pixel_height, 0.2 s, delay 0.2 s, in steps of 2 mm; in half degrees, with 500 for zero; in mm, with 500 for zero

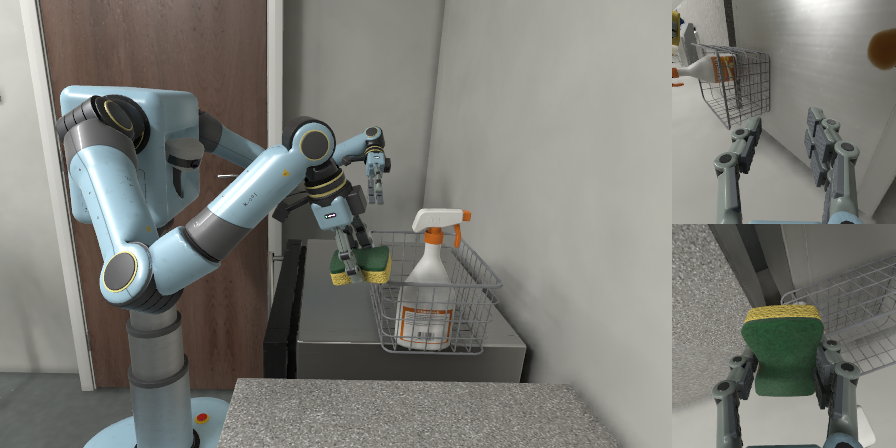R 53 277 659, 39 91 15, 17 -24 96, 51. L 135 286 1229, 3 64 -77, -2 77 64, 47. Camera 1340, 1 30 96, 100 -4 0

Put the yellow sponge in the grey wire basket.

R382231544527516491497 L376195526
